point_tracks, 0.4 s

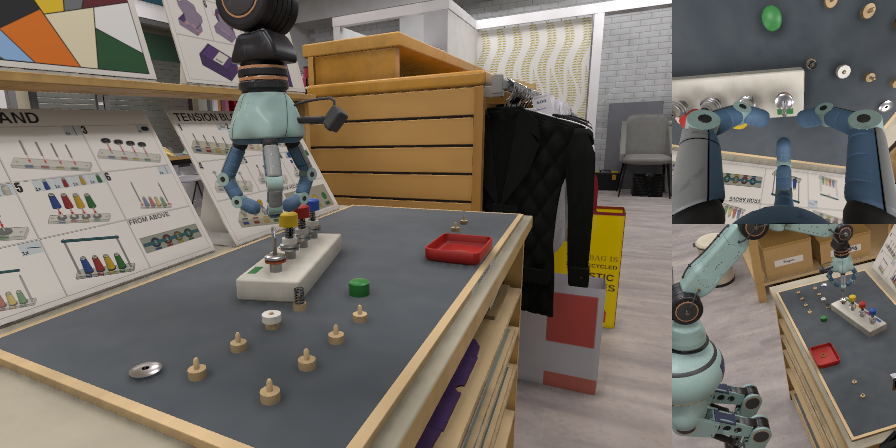R -82 -13 577, 4 98 21, -73 17 -66, 34, tips 0 -26 133, 21 12 132, -21 12 133. Base. Camera 221, -4 -98 -21
0: (264.9, 116.4, 0.552)
1: (288.1, 209.7, 0.594)
2: (253.3, 216.0, 0.559)
3: (0.000, -0.026, 0.133)
4: (0.021, 0.012, 0.132)
5: (-0.021, 0.012, 0.133)
base: (0.000, 0.000, 0.000)

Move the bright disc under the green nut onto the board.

0: (265.6, 126.0, 0.554)
1: (288.9, 218.2, 0.597)
2: (253.7, 225.1, 0.561)
3: (0.000, -0.025, 0.133)
4: (0.022, 0.012, 0.133)
5: (-0.022, 0.013, 0.133)
